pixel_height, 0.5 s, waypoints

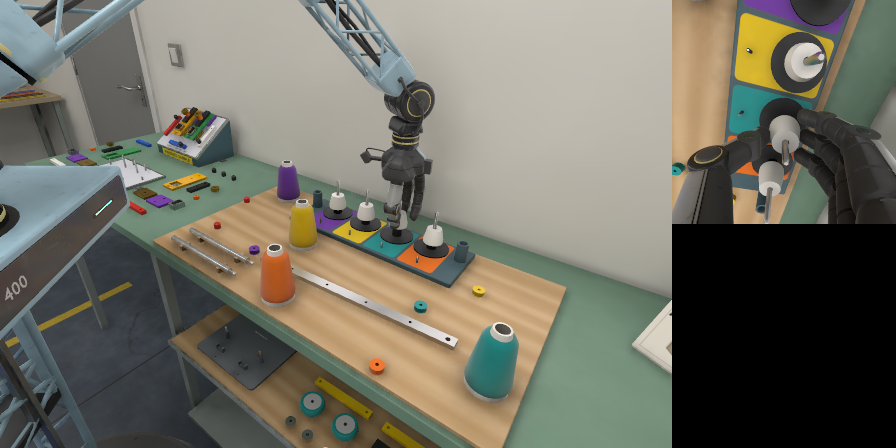R 162 442 830, 2 100 2, 45 -3 89, 37, tips 0 -30 175, 30 26 177, 0 30 179, -30 26 177. Base. Camera 526, 1 49 87, 100 -2 0

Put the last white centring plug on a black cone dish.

R397217075500499499510t500494500i500507500m500505500r500506500 B500500500
